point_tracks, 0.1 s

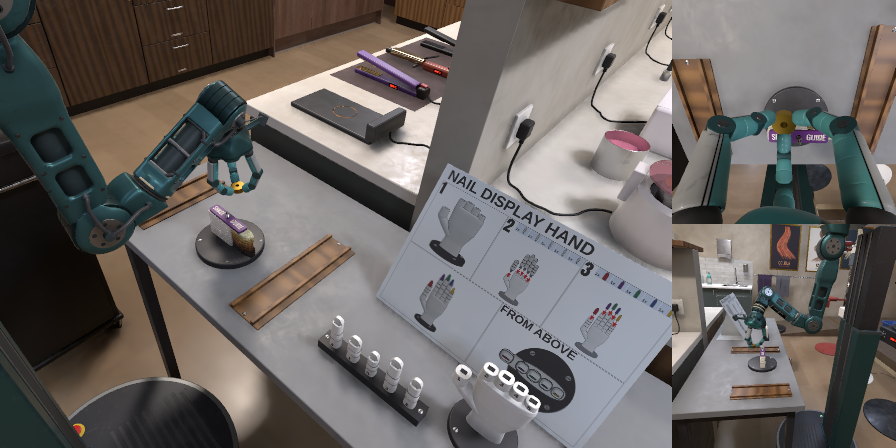R -212 -83 944, -1 69 72, 31 69 -66, 23, tips 0 -20 151, 17 10 151, -16 9 151. Base. Camera 701, 8 -75 -66
0: (226.0, 137.3, 0.857)
1: (233.9, 177.9, 0.958)
2: (237.1, 190.5, 0.930)
3: (0.000, -0.020, 0.151)
4: (0.017, 0.010, 0.151)
5: (-0.016, 0.009, 0.151)
base: (0.000, 0.000, 0.000)

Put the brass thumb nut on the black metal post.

0: (220.2, 146.7, 0.834)
1: (224.8, 192.5, 0.923)
2: (228.0, 200.5, 0.905)
3: (0.000, -0.005, 0.144)
4: (-0.001, -0.001, 0.141)
5: (0.001, -0.001, 0.140)
